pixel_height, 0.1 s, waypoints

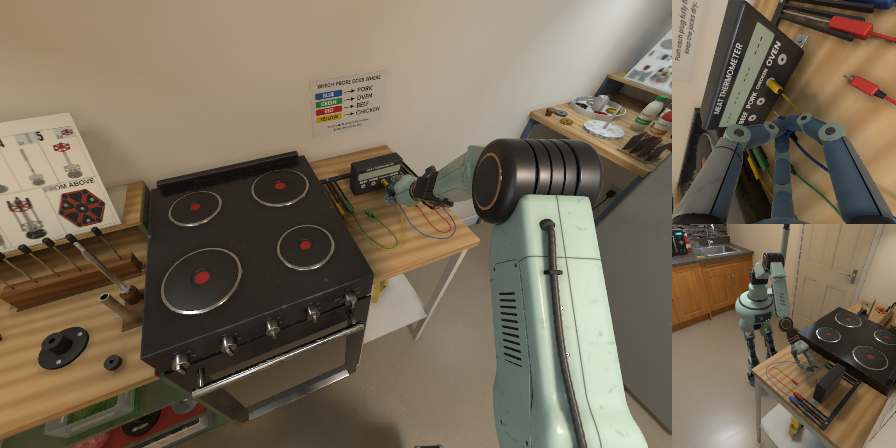R 185 601 705, -28 64 72, 24 77 -59, 4, tips 0 -5 144, 11 3 146, -12 4 146. Base. Camera 668, 0 73 68, 100 0 0

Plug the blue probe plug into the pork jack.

R382190054502500501496t500507496i485494491m514495492 B500500500
